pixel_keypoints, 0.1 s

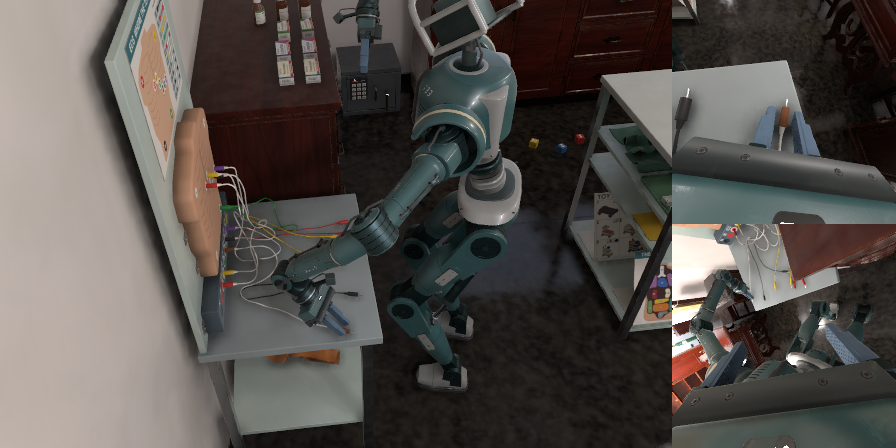R 80 -453 1740, -6 99 11, 6 -11 99, 110. L 16 266 1582, 68 67 31, -31 65 -69, 24. Base. Camera 2028, -4 -73 -68

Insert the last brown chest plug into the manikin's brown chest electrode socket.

R530199500 L474608500
